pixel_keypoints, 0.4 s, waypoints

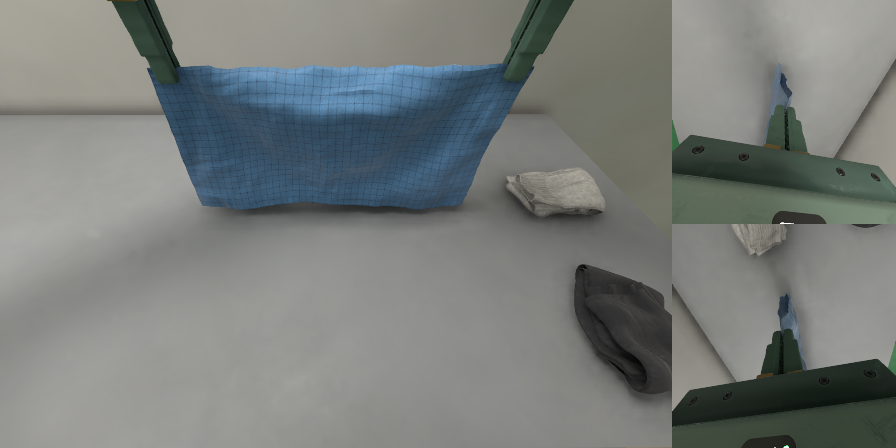R 194 -170 295, -2 59 81, 0 81 -59, 2. L -181 -167 293, 0 59 81, 1 -81 59, 2. Base. Head 0 50. Camera 485, 0 -64 -77

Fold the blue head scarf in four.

R770084502673254506683272497 L248085503335261498328273507 B500500500
